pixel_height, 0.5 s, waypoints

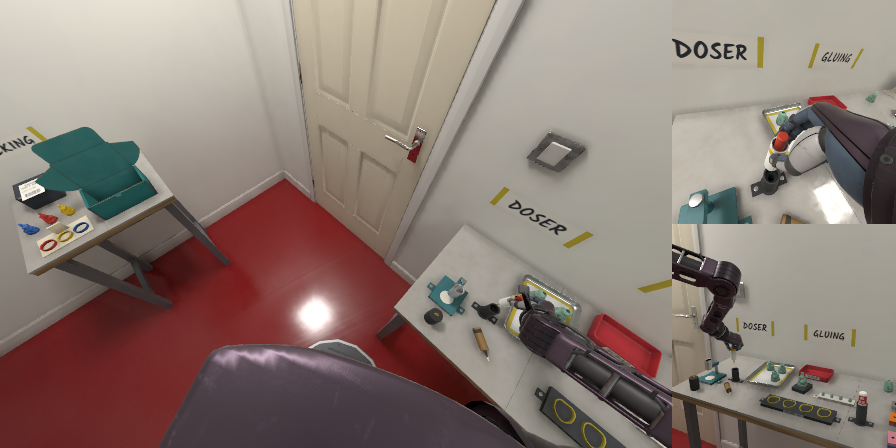R 489 622 158, -2 87 50, 100 0 4, 17, tips 13 25 104, 20 55 105, 6 55 105, -8 34 53, -18 33 48. Base. Camera 786, 0 84 55, 100 0 0

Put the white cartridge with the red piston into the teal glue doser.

R493281216495477499485t501513497i499493498m500493497r500500498l500500497 B500500500
